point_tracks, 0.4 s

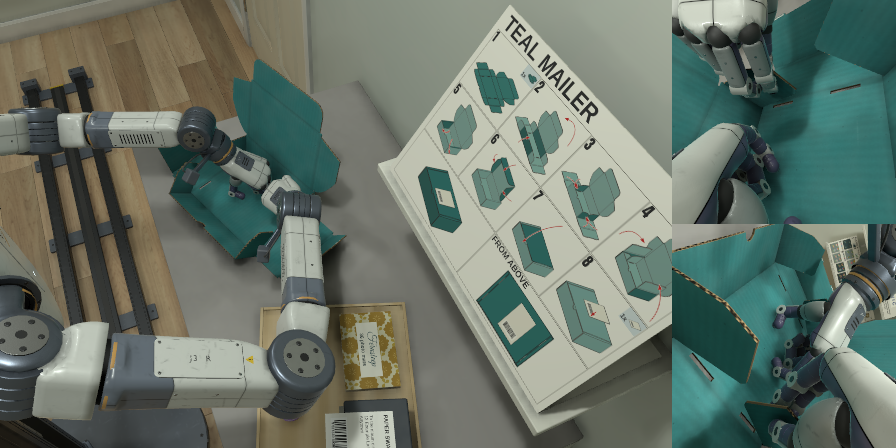R -92 -26 1272, 31 21 93, -74 -56 37, 0, tips 14 41 123, 23 54 125, 5 52 124, -10 43 56, -22 42 51. L -182 -53 1353, 1 55 83, -97 -19 14, 28, tips 17 -17 107, 16 -77 108, 6 -44 74, -10 -40 66, -21 -39 60. Base. Camera 1096, 0 -55 -83
0: (268.7, 196.8, 1.161)
1: (295.1, 213.6, 1.268)
2: (288.4, 208.4, 1.276)
3: (0.014, 0.041, 0.123)
4: (0.023, 0.054, 0.125)
5: (0.005, 0.052, 0.124)
6: (-0.010, 0.043, 0.056)
7: (-0.022, 0.042, 0.051)
10: (247.6, 166.1, 1.253)
11: (244.6, 197.7, 1.356)
12: (264.9, 201.6, 1.350)
13: (0.017, -0.017, 0.107)
14: (0.016, -0.077, 0.108)
15: (0.006, -0.044, 0.074)
16: (-0.010, -0.040, 0.066)
17: (-0.021, -0.039, 0.060)
base: (0.000, 0.000, 0.000)

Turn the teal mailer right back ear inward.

0: (270.3, 200.8, 1.173)
1: (295.8, 218.1, 1.280)
2: (289.2, 212.9, 1.288)
3: (0.019, 0.059, 0.116)
4: (0.022, 0.044, 0.121)
5: (0.005, 0.044, 0.120)
6: (-0.010, 0.042, 0.056)
7: (-0.021, 0.042, 0.051)
10: (248.2, 169.3, 1.268)
11: (244.1, 200.3, 1.371)
12: (265.4, 204.5, 1.365)
13: (0.013, -0.015, 0.107)
14: (0.015, -0.078, 0.108)
16: (-0.010, -0.040, 0.067)
